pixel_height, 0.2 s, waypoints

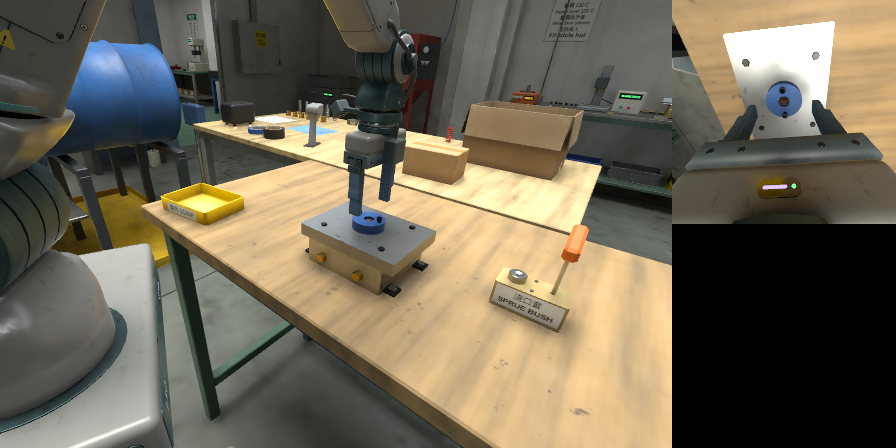R 70 220 526, 0 100 -1, 65 1 76, 79. Base. Camera 342, 2 46 89, 100 -4 0

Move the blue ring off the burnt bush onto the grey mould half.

R369211101501500500500 B500500500
